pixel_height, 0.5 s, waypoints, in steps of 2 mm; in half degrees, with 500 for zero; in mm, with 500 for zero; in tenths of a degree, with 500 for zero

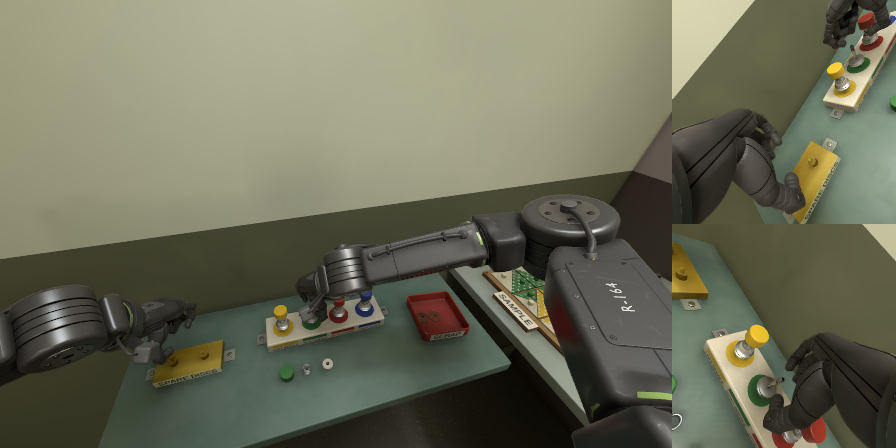R -51 472 367, 0 100 0, -62 0 79, 20, tips 14 16 90, 14 61 91, 5 37 63, -8 34 55, -18 33 50. L -272 431 269, 0 100 0, -14 0 -99, 24, tips 13 -14 91, 14 -65 92, 5 -37 62, -8 -34 55, -18 -32 50. Base. Camera 1317, 0 56 83, 100 0 0

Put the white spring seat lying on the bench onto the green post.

R326354398500500500498t500501500i500500500m500500499r500500501l500500501 L180339443500500500501t500500500i500500500m500500500r500500500l500500499
